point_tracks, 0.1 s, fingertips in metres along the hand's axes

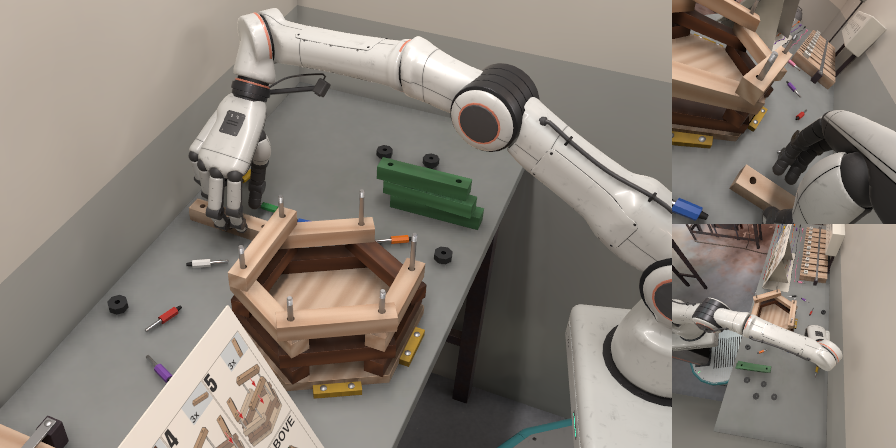R -156 -24 1433, 0 75 66, -44 59 -68, 42, tips 21 35 176, 33 98 178, 9 98 178, -14 57 93, -30 56 84. Base. Camera 969, 0 -76 -65
0: (238.5, 152.5, 1.354)
1: (252.9, 199.0, 1.454)
2: (234.4, 219.7, 1.412)
3 thumb: (0.021, 0.035, 0.176)
4 index: (0.033, 0.098, 0.178)
5 middle: (0.009, 0.098, 0.178)
6 ring: (-0.014, 0.057, 0.093)
7 little: (-0.030, 0.056, 0.084)
base: (0.000, 0.000, 0.000)

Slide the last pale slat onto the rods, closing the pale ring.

0: (239.1, 162.5, 1.367)
1: (252.4, 209.0, 1.464)
2: (236.0, 227.7, 1.427)
3 thumb: (0.021, 0.038, 0.176)
4 index: (0.033, 0.094, 0.178)
5 middle: (0.009, 0.093, 0.177)
